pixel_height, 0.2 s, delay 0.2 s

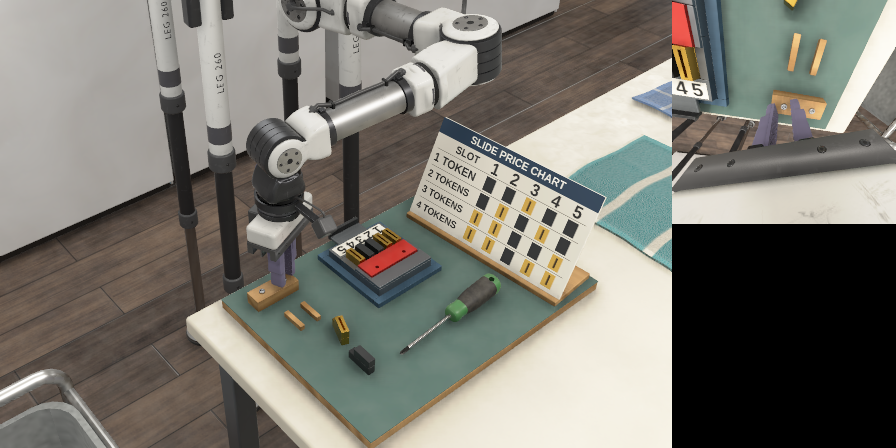R -80 861 947, 0 100 0, -45 0 -89, 19. Camera 915, 0 63 78, 100 0 0

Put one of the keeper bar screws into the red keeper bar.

R282274049499500500481
